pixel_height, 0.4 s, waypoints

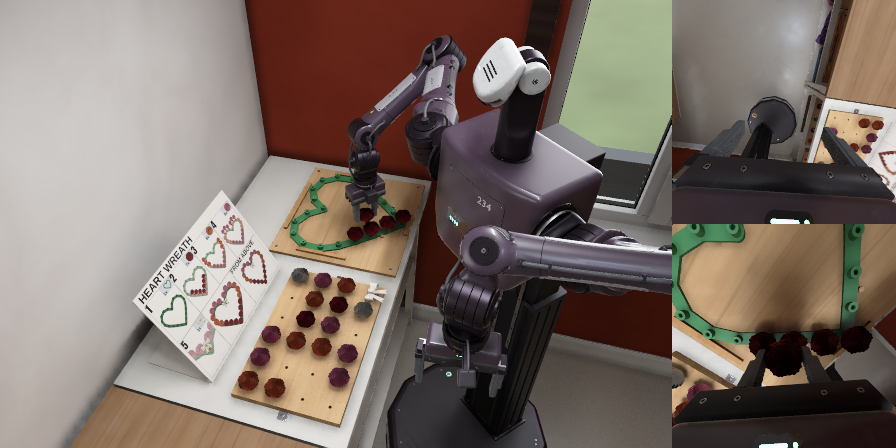R 43 1126 1267, 0 100 0, 89 0 45, 49. L 166 828 509, 0 100 0, -97 0 25, 110. Base. Camera 1213, -3 67 74, 100 4 0

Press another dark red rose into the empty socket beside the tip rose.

R393192086500500500486 L455380385 B500500500
